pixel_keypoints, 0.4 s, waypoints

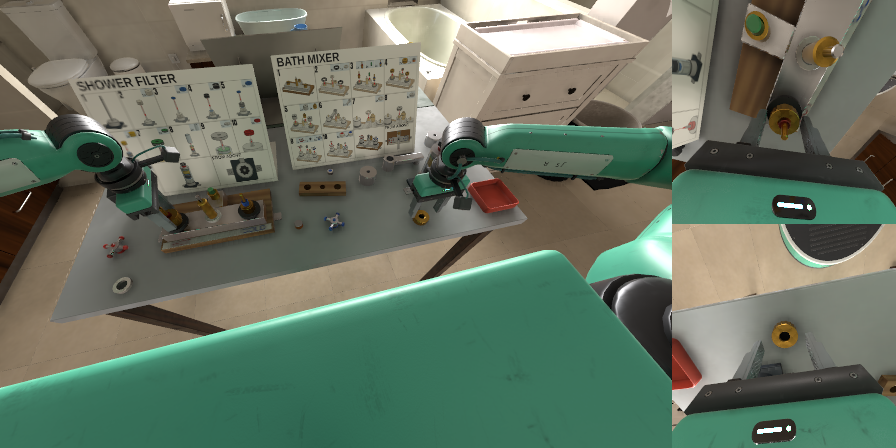R 237 -38 594, 0 54 84, -97 19 -12, 62. L -401 -18 536, -1 53 85, 42 77 -48, 50. Base. Camera 526, 0 -53 -85

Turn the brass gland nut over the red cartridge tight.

R605429500 L294436499333494518332480482 B500500500
